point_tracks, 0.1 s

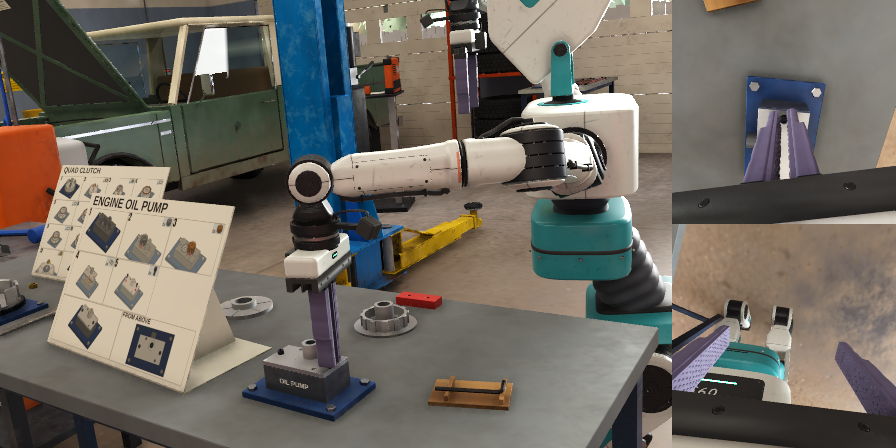R 303 -271 1627, 10 97 24, 32 -25 91, 128. L -10 189 1026, 10 97 23, -36 25 -90, 9. Base. Camera 493, -10 -97 -24
0: (464.9, 50.2, 1.599)
1: (462.5, 107.6, 1.560)
2: (472.4, 100.9, 1.694)
10: (319.8, 275.3, 0.998)
11: (324.4, 358.8, 1.013)
12: (331.8, 350.4, 1.039)
base: (0.000, 0.000, 0.000)

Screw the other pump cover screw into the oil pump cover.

0: (464.9, 50.2, 1.599)
1: (462.6, 107.6, 1.559)
2: (472.5, 100.9, 1.694)
10: (319.9, 275.1, 0.998)
11: (323.0, 356.8, 1.020)
12: (333.4, 352.0, 1.033)
